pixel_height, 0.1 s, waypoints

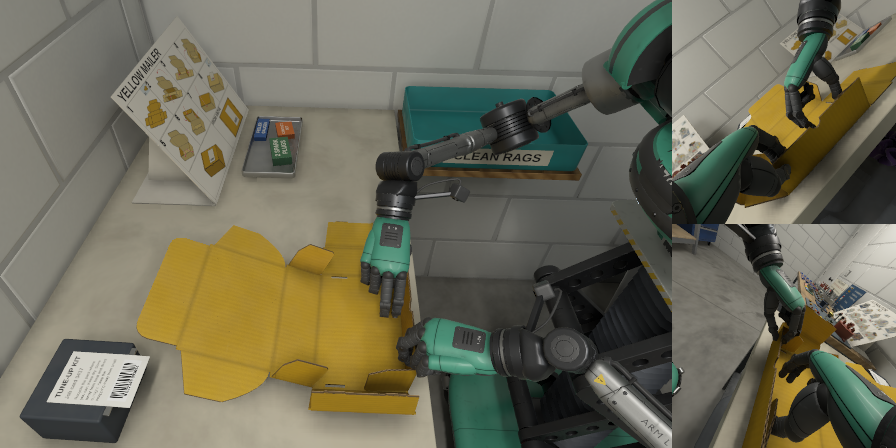R 106 619 466, 0 99 -13, -20 -13 -97, 54, tips 15 13 124, 24 81 125, 6 82 125, -10 40 66, -22 40 59. L 136 618 347, -33 94 12, 88 35 -31, 0, tips 16 -49 120, 22 -63 124, 5 -58 124, -10 -43 56, -22 -42 51. Base. Camera 670, 1 69 72, 100 -2 0

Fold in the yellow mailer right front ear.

R390295051500501500499t502501501i500500500m500500500r500500500l500500499 L417361043500500498500t495476485i499519493m499517492r500500500l500500500 B500500499
